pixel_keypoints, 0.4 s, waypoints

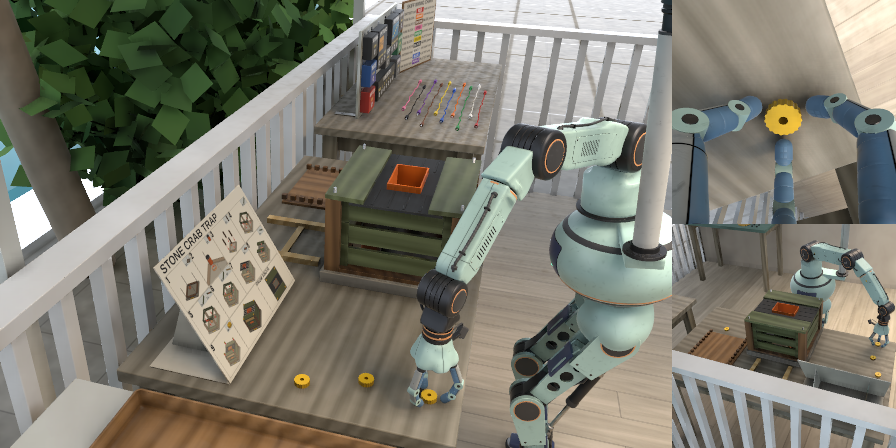R 194 351 1331, -3 88 48, 24 47 -85, 45, tips 0 -31 146, 27 15 146, -27 15 146. Base. Camera 951, 3 -88 -47

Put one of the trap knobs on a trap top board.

R597687502586740500596769504t500502500i498499500m502499500 B500500500
